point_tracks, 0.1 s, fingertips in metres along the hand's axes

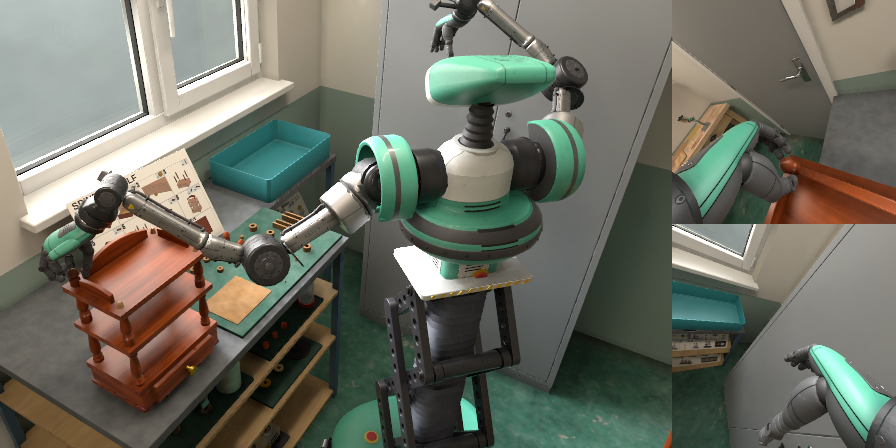R 317 -509 1707, -4 82 57, -28 -55 79, 96, tips 15 -12 123, 21 106 124, 4 106 125, -13 107 122, -28 104 102. L -541 100 1170, -7 82 57, 96 -9 25, 31, tips 15 -23 125, 24 -70 126, 6 -69 125, -10 -40 58, -22 -41 54. Base. Camera 1112, 3 -82 -57
0: (446.7, 12.0, 1.639)
1: (449.2, 59.6, 1.662)
2: (432.9, 47.4, 1.753)
3 thumb: (0.015, -0.012, 0.123)
4 index: (0.021, 0.106, 0.124)
5 middle: (0.004, 0.106, 0.125)
6 ring: (-0.013, 0.107, 0.122)
7 little: (-0.028, 0.104, 0.102)
10: (59.6, 223.8, 1.102)
11: (85.0, 270.2, 1.177)
12: (58.2, 273.1, 1.164)
13 thumb: (0.015, -0.023, 0.125)
14 index: (0.024, -0.070, 0.126)
15 middle: (0.006, -0.069, 0.125)
16 ring: (-0.010, -0.040, 0.058)
17 little: (-0.022, -0.041, 0.054)
base: (0.000, 0.000, 0.000)

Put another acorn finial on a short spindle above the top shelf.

0: (446.7, 12.0, 1.640)
1: (449.3, 59.6, 1.662)
2: (432.9, 47.4, 1.753)
10: (57.3, 216.3, 1.092)
11: (83.9, 263.4, 1.167)
12: (55.0, 266.4, 1.153)
14 index: (0.024, -0.072, 0.126)
15 middle: (0.006, -0.071, 0.125)
16 ring: (-0.010, -0.040, 0.062)
17 little: (-0.021, -0.040, 0.057)
